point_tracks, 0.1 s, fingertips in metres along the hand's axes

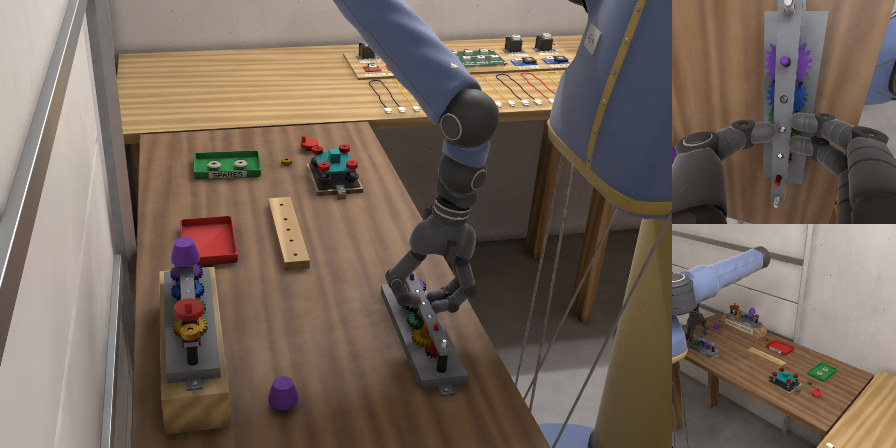R 154 142 1461, -18 86 47, 97 6 25, 15, tips 0 -21 158, 15 17 160, -15 17 159. Base. Camera 915, 2 -87 -50
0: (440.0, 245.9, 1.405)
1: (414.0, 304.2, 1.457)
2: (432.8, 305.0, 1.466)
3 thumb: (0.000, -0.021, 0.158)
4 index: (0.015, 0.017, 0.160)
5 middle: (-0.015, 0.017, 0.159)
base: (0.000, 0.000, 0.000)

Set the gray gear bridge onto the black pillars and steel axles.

0: (440.0, 245.8, 1.405)
1: (417.9, 304.2, 1.458)
2: (429.0, 304.7, 1.464)
3 thumb: (0.000, -0.015, 0.155)
4 index: (0.015, 0.013, 0.158)
5 middle: (-0.015, 0.013, 0.157)
